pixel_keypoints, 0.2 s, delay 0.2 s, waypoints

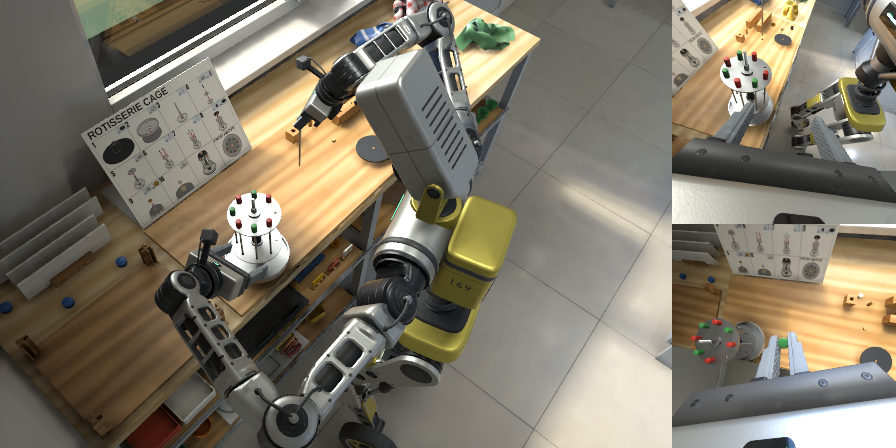R -83 -242 1299, -53 35 77, 32 -76 57, 12. L -187 73 1120, 39 -22 89, 85 47 -26, 80. Base. Camera 1276, 7 -58 -81

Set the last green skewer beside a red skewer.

R477333443449384444451375439 L373578500428569500389534500 B500500500
